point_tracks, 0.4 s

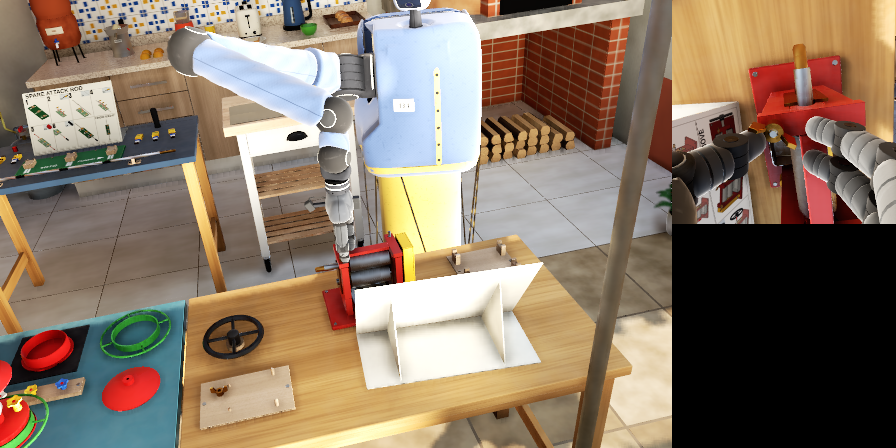R 23 66 1478, 10 85 52, 2 -52 85, 32, tips 0 -27 176, 15 27 179, -15 28 178. Base. Camera 1039, -11 -85 -52
0: (339.2, 208.7, 1.415)
1: (343.7, 254.4, 1.456)
2: (343.9, 243.1, 1.500)
3: (0.000, -0.027, 0.176)
4: (0.015, 0.027, 0.179)
5: (-0.015, 0.028, 0.178)
base: (0.000, 0.000, 0.000)

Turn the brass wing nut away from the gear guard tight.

0: (327.6, 204.6, 1.440)
1: (333.4, 250.0, 1.478)
2: (331.7, 238.5, 1.526)
3: (0.000, -0.030, 0.177)
4: (0.015, 0.027, 0.178)
